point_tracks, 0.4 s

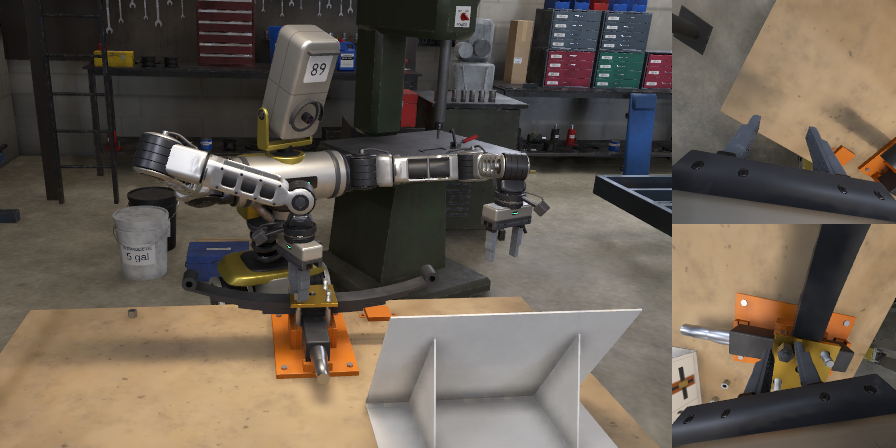R -79 144 1342, -3 94 33, -53 -30 80, 29. L 388 69 1479, -3 94 33, -88 13 -47, 64. Base. Camera 720, 3 -94 -33
0: (298.5, 237.8, 1.302)
1: (303.5, 295.2, 1.322)
2: (292.4, 286.3, 1.361)
10: (507.3, 203.5, 1.439)
11: (487.2, 255.2, 1.459)
12: (514.3, 249.8, 1.498)
base: (0.000, 0.000, 0.000)

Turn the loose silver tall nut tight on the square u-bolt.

0: (298.4, 237.6, 1.303)
1: (305.3, 294.4, 1.326)
2: (290.0, 286.8, 1.359)
10: (507.3, 203.5, 1.439)
11: (487.2, 255.2, 1.459)
12: (514.2, 249.7, 1.498)
